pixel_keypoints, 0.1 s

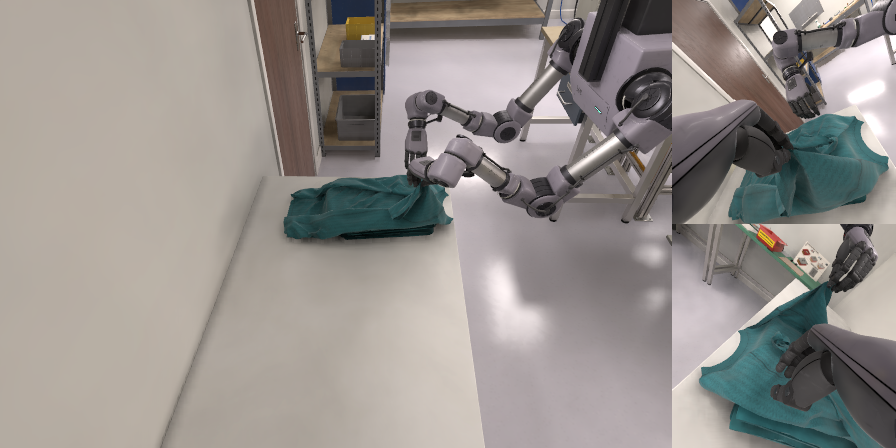R 304 -206 1598, 6 78 62, -11 63 -77, 19, tips 15 30 125, 22 64 126, 5 64 125, -12 64 122, -32 64 110. L 270 -123 1351, -1 52 86, 26 83 -50, 0, tips 14 -48 121, 21 -57 126, 5 -57 125, -11 -50 122, -29 -52 110. Base. Camera 1868, -6 -74 -67

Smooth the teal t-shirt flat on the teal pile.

R580358493578399496577410485t500489500i501511500m500511500r499511500l498509500 L592402504586442505583435504t507468479i498525488m500513494r500499500l500500500
